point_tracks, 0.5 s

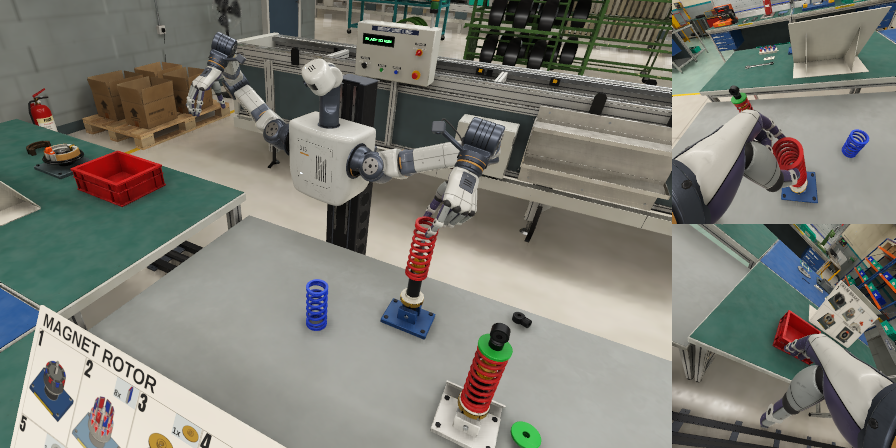R -445 -406 1440, -4 84 54, -60 42 -68, 96, tips 15 -12 123, 21 106 124, 4 106 125, -13 107 122, -28 104 102. L 203 1 894, -47 70 53, 10 -56 82, 31, tips 15 -15 124, 15 -77 125, 6 -45 62, -10 -43 56, -22 -42 51. Base. Camera 783, 4 -84 -55
0: (204.5, 72.7, 1.375)
1: (222.0, 104.5, 1.480)
2: (195.3, 111.8, 1.400)
3: (0.015, -0.012, 0.123)
4: (0.021, 0.106, 0.124)
5: (0.004, 0.106, 0.125)
6: (-0.013, 0.107, 0.122)
7: (-0.028, 0.104, 0.102)
10: (462.5, 181.9, 0.831)
11: (426.5, 217.0, 0.915)
12: (428.6, 229.9, 0.874)
13: (0.015, -0.015, 0.124)
14: (0.015, -0.077, 0.125)
15: (0.006, -0.045, 0.062)
16: (-0.010, -0.043, 0.056)
17: (-0.022, -0.042, 0.051)
base: (0.000, 0.000, 0.000)

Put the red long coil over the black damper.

0: (204.6, 72.7, 1.375)
1: (222.0, 104.5, 1.480)
2: (195.4, 111.8, 1.401)
10: (456.8, 207.6, 0.859)
11: (422.7, 240.5, 0.939)
12: (423.9, 250.3, 0.910)
13: (0.016, -0.032, 0.122)
14: (0.017, -0.059, 0.122)
15: (0.007, -0.044, 0.063)
16: (-0.010, -0.042, 0.056)
